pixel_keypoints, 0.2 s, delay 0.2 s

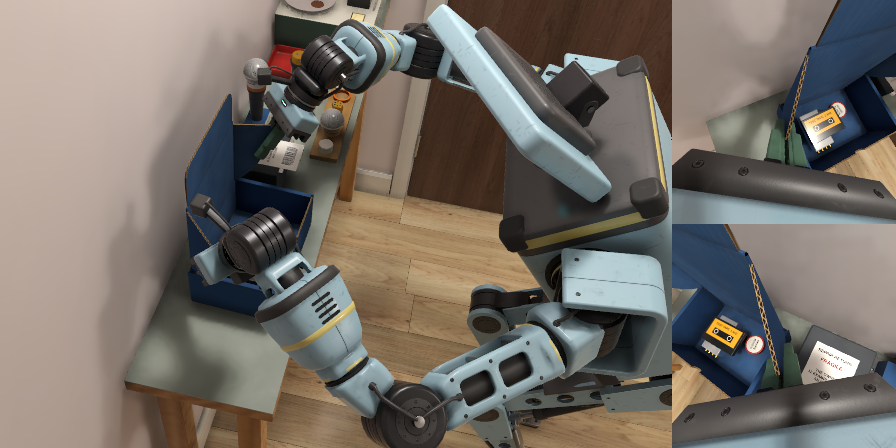R -140 -136 1361, -60 70 39, -46 -70 55, 2. L -196 59 1157, -46 18 87, 74 -46 49, 2. Base. Camera 1093, 7 -65 -76

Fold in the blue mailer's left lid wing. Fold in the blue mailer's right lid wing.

R470352469428411487429402486 L431501533392533513387544513 B500500500
